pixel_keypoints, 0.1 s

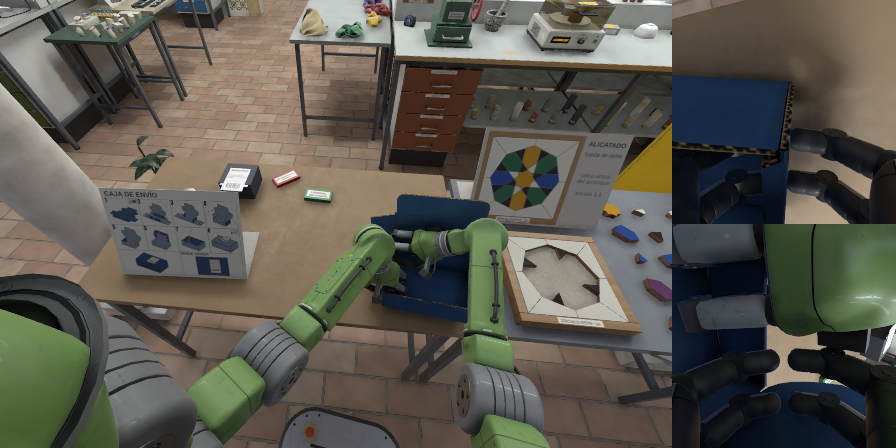R 160 77 805, -61 19 77, -72 -54 -44, 5, tips 18 -10 130, 18 11 130, -18 10 130, -18 -11 130. L 145 181 839, 25 54 80, -94 -7 34, 5, tips 18 10 127, 18 -11 127, -18 -12 127, -18 9 128. Base. Camera 795, 0 -62 -79

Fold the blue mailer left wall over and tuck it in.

R584532521548539512544535516t500500500i500500500m500501500r500500500 L544566499546591498551593501t500492495i500515490m500516490r500481487 B500500500
